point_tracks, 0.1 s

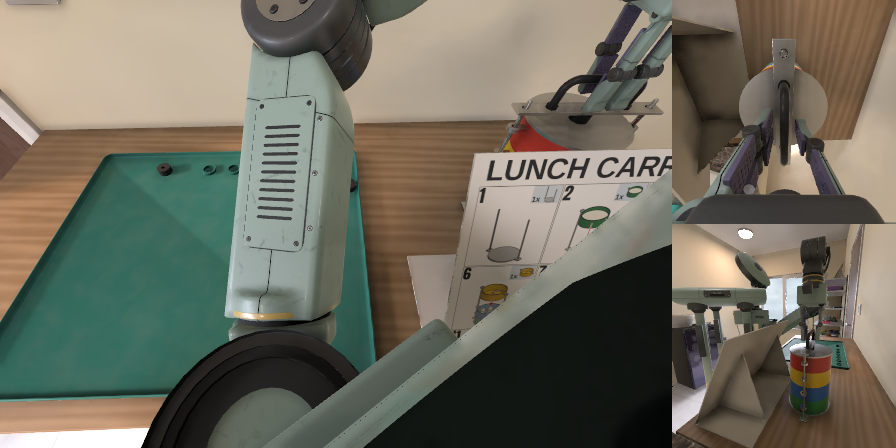R 332 -170 360, 12 55 82, 0 -83 56, 28. Base. Head -33 55. Camera 437, 0 -57 -82
0: (685.6, -39.2, 0.261)
1: (611.8, 97.5, 0.347)
2: (591.7, 75.6, 0.374)
base: (0.000, 0.000, 0.000)
head: (-0.576, 0.958)

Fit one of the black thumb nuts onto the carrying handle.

0: (653.6, -44.8, 0.258)
1: (587.1, 94.8, 0.343)
2: (568.6, 72.9, 0.370)
